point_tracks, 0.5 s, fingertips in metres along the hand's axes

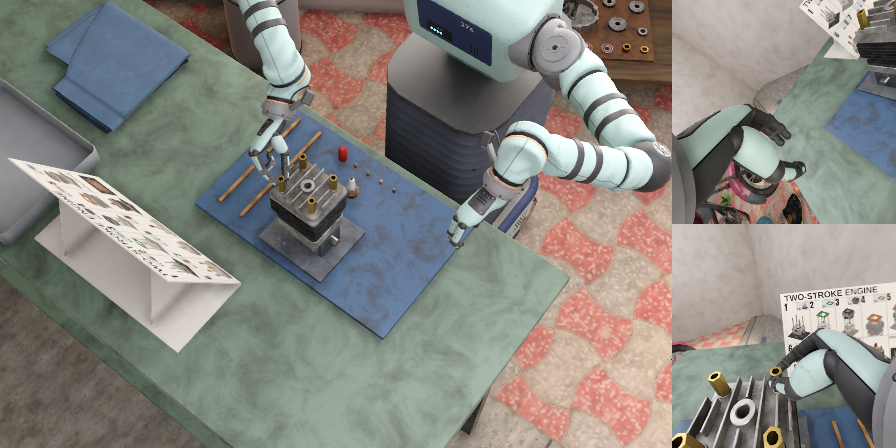R -107 -86 1739, 38 89 23, -87 43 -22, 2, tips 13 29 104, 13 49 105, 6 38 53. L 231 13 1627, 2 49 87, 74 -59 31, 34, tips 13 -16 104, 17 -63 105, 4 -63 105. Base. Camera 1719, -2 -48 -87
0: (253.0, 119.3, 1.711)
1: (283.7, 175.2, 1.742)
2: (273.3, 180.2, 1.737)
3 thumb: (0.013, 0.029, 0.104)
4 index: (0.013, 0.049, 0.105)
5 middle: (0.006, 0.038, 0.053)
10: (473.3, 195.2, 1.522)
11: (476.4, 221.1, 1.635)
12: (455.0, 239.3, 1.618)
13 thumb: (0.013, -0.016, 0.104)
14 index: (0.017, -0.063, 0.105)
15 middle: (0.004, -0.063, 0.105)
base: (0.000, 0.000, 0.000)

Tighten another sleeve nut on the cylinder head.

0: (270.4, 113.9, 1.716)
1: (284.7, 176.3, 1.740)
2: (274.2, 177.8, 1.739)
3 thumb: (0.017, 0.056, 0.090)
4 index: (0.020, 0.019, 0.088)
10: (473.6, 195.0, 1.522)
11: (476.7, 221.0, 1.635)
12: (455.3, 239.1, 1.618)
15 middle: (0.004, -0.062, 0.105)
base: (0.000, 0.000, -0.001)
